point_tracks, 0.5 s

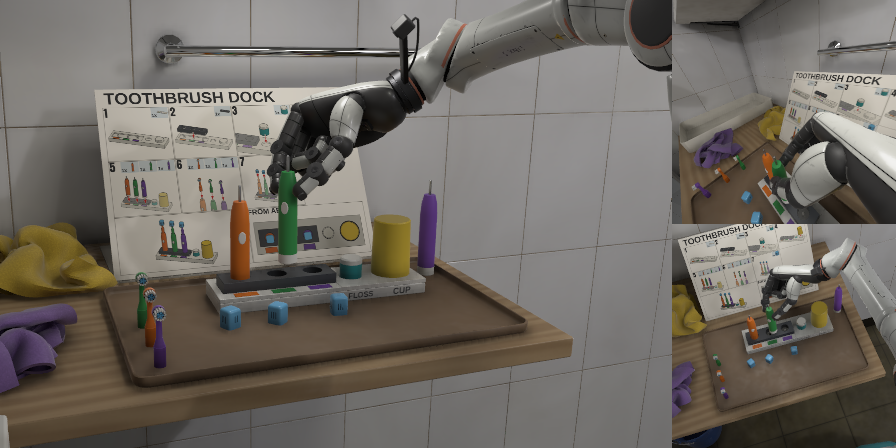R -61 -54 1068, -44 83 -35, -80 -18 58, 9, tips 23 45 177, 22 85 178, 10 64 89, -14 61 80, -31 59 72. Camera 1190, 3 -97 -26
0: (329.4, 113.0, 1.110)
1: (298.1, 184.1, 1.059)
2: (281.8, 180.9, 1.076)
3: (0.023, 0.045, 0.177)
4: (0.022, 0.085, 0.178)
5: (0.010, 0.064, 0.089)
6: (-0.014, 0.061, 0.080)
7: (-0.031, 0.059, 0.072)

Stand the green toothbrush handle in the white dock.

0: (312.9, 120.1, 1.121)
1: (286.1, 191.3, 1.068)
2: (273.7, 189.4, 1.077)
3: (0.024, 0.060, 0.172)
4: (0.024, 0.073, 0.175)
5: (0.009, 0.064, 0.090)
6: (-0.014, 0.061, 0.079)
7: (-0.030, 0.058, 0.073)
